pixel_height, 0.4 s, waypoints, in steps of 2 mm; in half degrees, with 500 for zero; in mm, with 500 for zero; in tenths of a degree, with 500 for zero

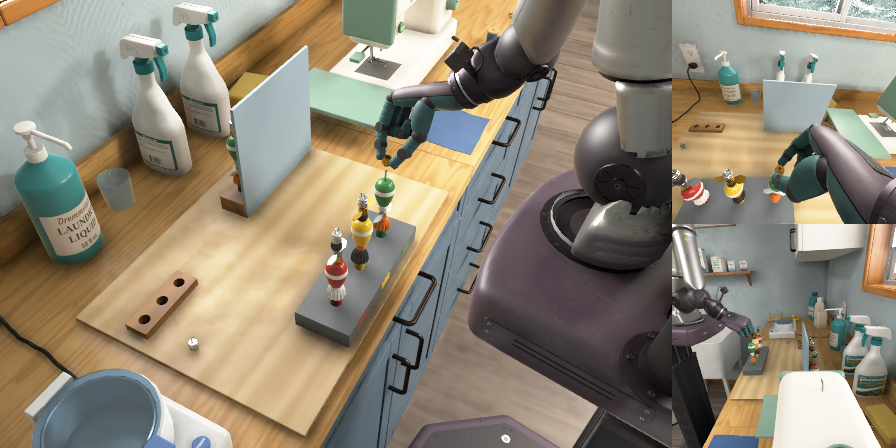R 80 528 686, -37 87 -33, -67 0 74, 4, tips 15 33 124, 16 59 125, 7 45 66, -10 42 59, -22 41 53. Base. Camera 1608, 0 70 72, 100 0 0

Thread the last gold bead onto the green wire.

R387163532500499500496t501506499i501494498m500500500r501500500l501499501 B500500500
